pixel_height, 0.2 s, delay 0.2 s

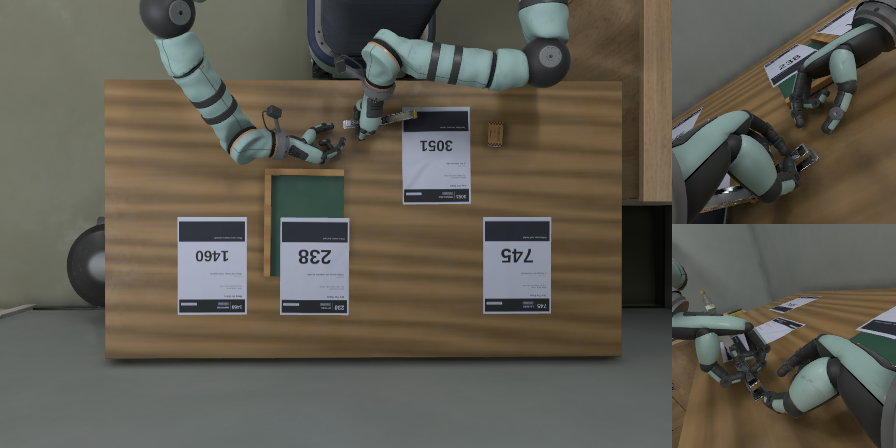R 22 1290 181, 67 50 55, 64 0 -77, 13, tips 13 21 104, 13 58 105, 5 37 62. L 68 1298 204, -25 97 -3, -11 0 99, 1, tips 15 -28 90, 16 -46 91, 5 -38 54. Base. Camera 1313, 2 100 -1, 100 -2 0

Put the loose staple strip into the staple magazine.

R334133023500500500501i500500500m500500500 L356123015500500500501t500501500i500499500m500501501 B500500500
